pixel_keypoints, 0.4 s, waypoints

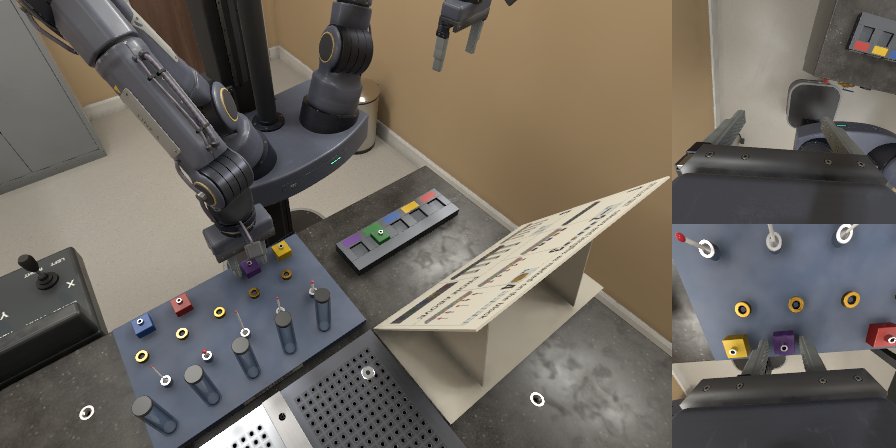R -167 76 752, 0 64 77, -82 44 -37, 44. L 266 -376 870, 0 64 77, -74 52 -43, 110. Base. Camera 664, 0 -64 -77

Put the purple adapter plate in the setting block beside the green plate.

R401497500418554489409560511 L631161500 B500500501
